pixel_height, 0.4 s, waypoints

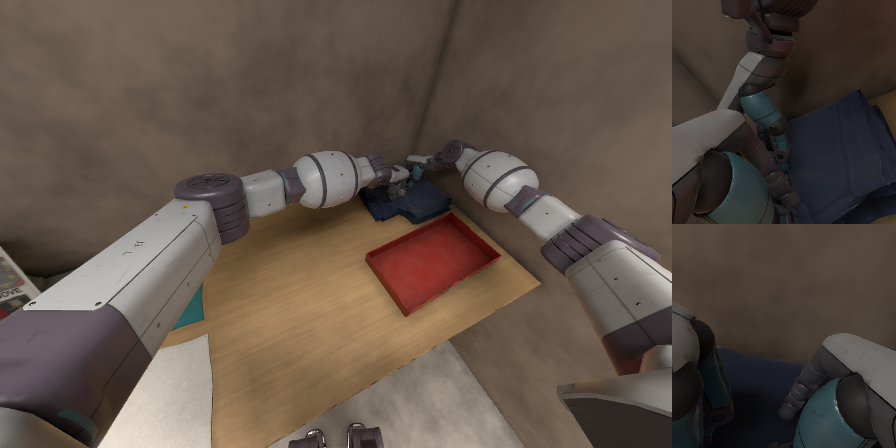R 286 638 758, -31 95 -7, -31 -3 95, 13, tips 23 35 153, 23 83 155, 9 54 91. L 233 619 668, 13 98 15, -63 20 -75, 0, tips 22 -47 154, 30 -65 155, 6 -62 154. Base. Camera 697, 0 77 64, 100 0 0

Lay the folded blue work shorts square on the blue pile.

R402183055t499500500i500500500m500500500 L394192088500506499500t500489496i500509497m500502499 B500500500
